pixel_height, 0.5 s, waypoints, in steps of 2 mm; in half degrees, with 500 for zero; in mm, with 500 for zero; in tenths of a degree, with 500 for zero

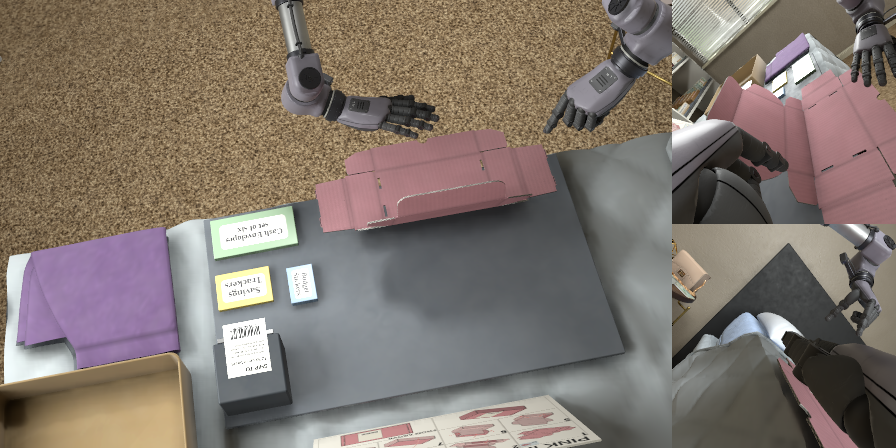R -7 1519 1045, 49 85 -20, 86 -51 -7, 29, tips 55 104 74, 30 143 97, 5 153 102, -20 145 98, -44 122 85. L 324 1340 931, -6 99 -10, 90 10 42, 70, tips 15 12 123, 26 -103 125, 5 -44 74, -11 -40 67, -27 -38 60. Base. Camera 2216, -8 87 48, 100 9 0

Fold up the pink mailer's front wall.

R395134349500500500499t500500500i500500500m500500500r500499500 L577121438500500500501t501500500i500498500m500499500r500499501l500500500 B455501525
